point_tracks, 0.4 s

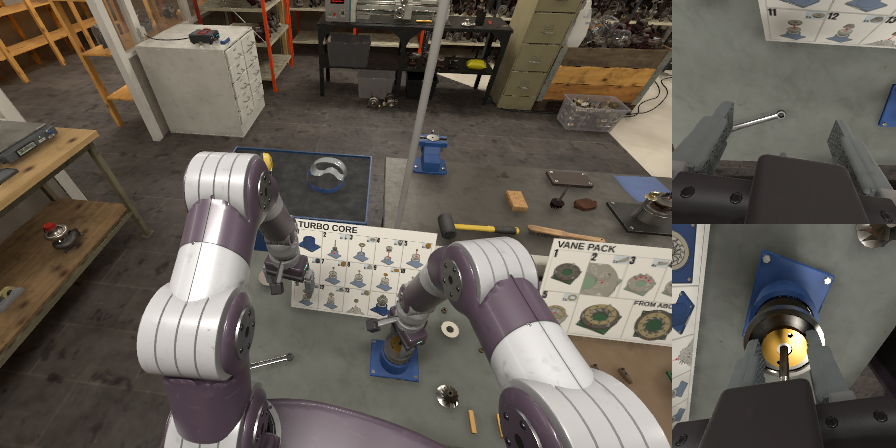R 168 309 791, 0 69 72, 37 67 -64, 42. L -118 167 804, 0 69 72, 96 19 -19, 94. Base. Camera 1787, 0 -70 -72
0: (407.5, 320.1, 0.704)
1: (393.5, 330.6, 0.811)
2: (405.6, 352.7, 0.771)
10: (285.0, 258.5, 0.718)
11: (310.9, 291.1, 0.793)
12: (270.8, 281.1, 0.815)
base: (0.000, 0.000, 0.000)

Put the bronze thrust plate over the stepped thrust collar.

0: (407.6, 320.1, 0.704)
1: (392.3, 327.8, 0.816)
2: (407.1, 355.4, 0.766)
10: (285.1, 258.5, 0.718)
11: (310.9, 291.1, 0.793)
12: (270.8, 281.0, 0.815)
